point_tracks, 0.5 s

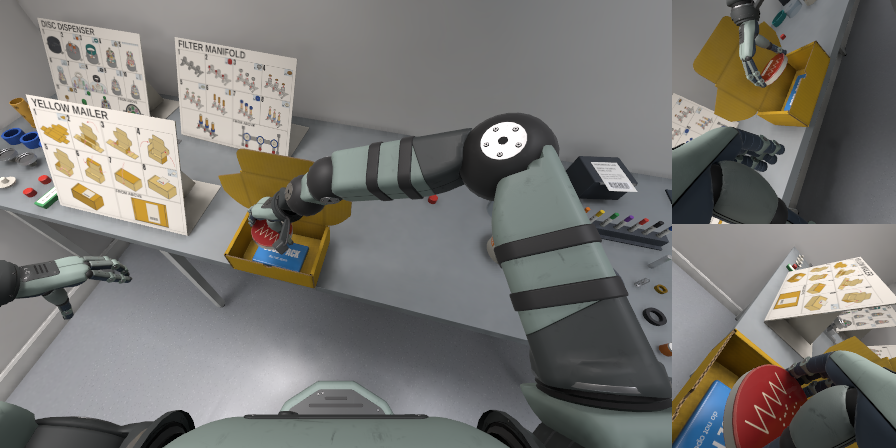R -147 17 644, -4 55 83, -87 -43 24, 81, tips 12 -12 103, 17 89 104, 3 89 105, -11 86 102. L -427 127 511, 0 57 82, -71 58 -40, 81, tips 13 10 103, 18 -89 104, 3 -89 105, -10 -90 102. Base. Head 0 55. Camera 1466, 0 -57 -82
0: (260.5, 196.9, 0.544)
1: (288.4, 240.3, 0.632)
2: (252.1, 220.9, 0.656)
3: (0.012, -0.012, 0.103)
4: (0.017, 0.089, 0.104)
5: (0.003, 0.089, 0.105)
6: (-0.011, 0.086, 0.102)
10: (39.2, 263.6, 0.412)
11: (66.0, 313.7, 0.491)
12: (124.8, 275.6, 0.531)
13: (0.013, 0.010, 0.103)
14: (0.018, -0.089, 0.104)
15: (0.003, -0.089, 0.105)
16: (-0.010, -0.090, 0.102)
base: (0.000, 0.000, 0.000)
head: (0.000, 0.960)

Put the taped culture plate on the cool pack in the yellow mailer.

0: (269.2, 217.3, 0.604)
1: (292.1, 253.6, 0.692)
2: (261.4, 236.8, 0.715)
3: (0.012, 0.006, 0.107)
4: (0.017, 0.080, 0.106)
5: (0.004, 0.085, 0.106)
6: (-0.010, 0.081, 0.103)
10: (39.1, 263.7, 0.412)
11: (66.0, 313.6, 0.491)
12: (124.7, 275.6, 0.531)
head: (0.000, 0.958)
